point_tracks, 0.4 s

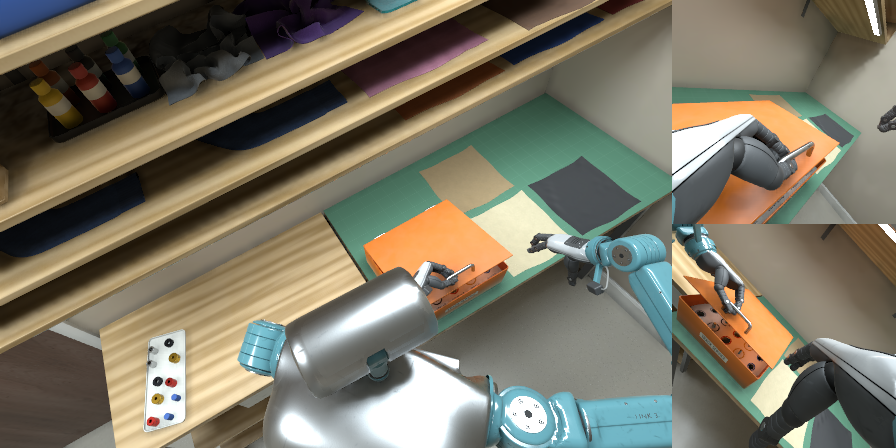R 537 101 937, 16 54 83, -55 -65 53, 96, tips 15 -12 123, 21 106 124, 4 106 125. L 323 153 1041, 94 20 26, 3 74 -67, 0, tips 20 -44 121, 20 -54 124, 5 -41 119. Base. Camera 1178, -16 -54 -83
0: (568.1, 239.1, 0.838)
1: (571.3, 280.5, 0.906)
2: (531.7, 247.5, 0.968)
3: (0.015, -0.012, 0.123)
4: (0.021, 0.106, 0.124)
5: (0.004, 0.106, 0.125)
10: (413.5, 271.0, 1.010)
11: (453.0, 281.4, 1.034)
12: (451.3, 275.4, 1.048)
13: (0.020, -0.044, 0.121)
14: (0.020, -0.054, 0.124)
15: (0.005, -0.041, 0.119)
base: (0.000, 0.000, 0.000)

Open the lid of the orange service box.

0: (567.9, 238.8, 0.838)
1: (571.1, 280.2, 0.907)
2: (531.6, 247.1, 0.968)
10: (409.4, 261.9, 1.002)
11: (451.0, 272.9, 1.018)
12: (449.3, 267.3, 1.033)
13: (0.020, -0.070, 0.107)
14: (0.020, -0.033, 0.114)
